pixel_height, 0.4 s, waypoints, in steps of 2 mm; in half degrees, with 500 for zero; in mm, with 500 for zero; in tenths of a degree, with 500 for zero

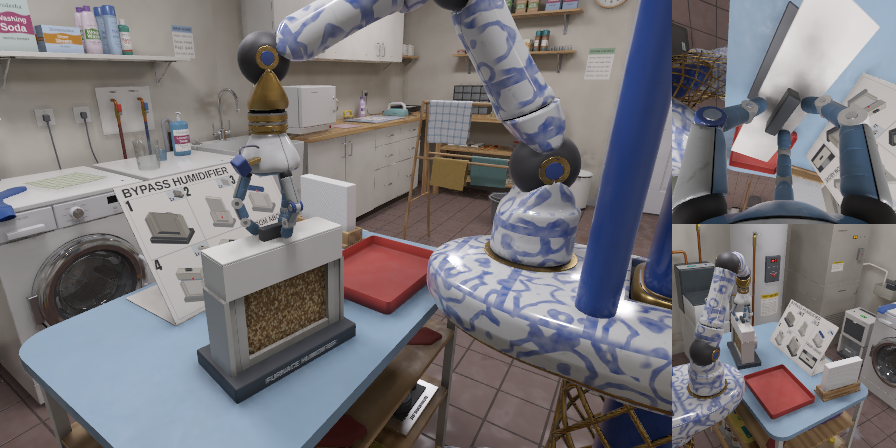R -102 229 631, 1 100 0, -68 1 74, 46, tips 0 -31 146, 27 15 147, -27 15 147. Base. Camera 1294, 0 34 94, 100 1 0

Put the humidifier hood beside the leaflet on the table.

R274224533500500500471t500513499i487493499m513492499
